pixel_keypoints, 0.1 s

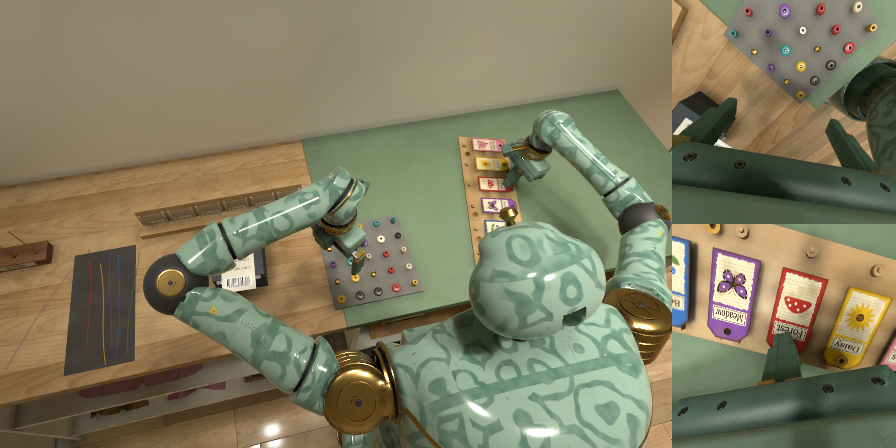R 484 -116 1163, -18 56 81, -42 -79 45, 0. L 1 55 872, -2 50 86, 68 64 -36, 110. Base. Camera 964, 2 -51 -86

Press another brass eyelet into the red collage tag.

R694391499673440498669432498 L500492502521566501479506501 B500500500
